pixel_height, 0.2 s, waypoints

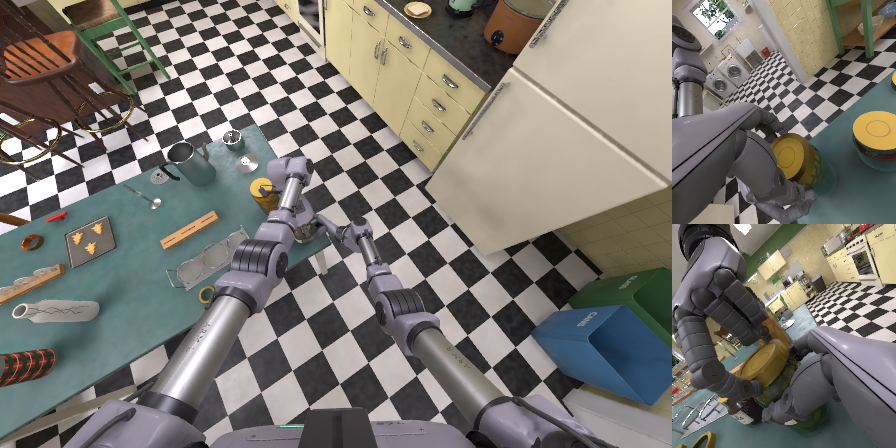R -126 809 291, -92 30 -24, -25 0 97, 69, tips 15 6 126, 24 91 128, 5 90 125, -12 43 56, -28 40 51. L -130 761 292, 0 100 -1, -43 1 90, 69, tips 14 -5 125, 24 -90 125, 5 -89 125, -12 -42 56, -28 -39 52. Base. Camera 888, 0 93 37, 100 0 0

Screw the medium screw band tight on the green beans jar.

R302230079500500500485t502541493i501487501m499475496r500500500l500499501 L299225127500500500501t500500499i500500500m500499500r500500500l500500500 B500500500
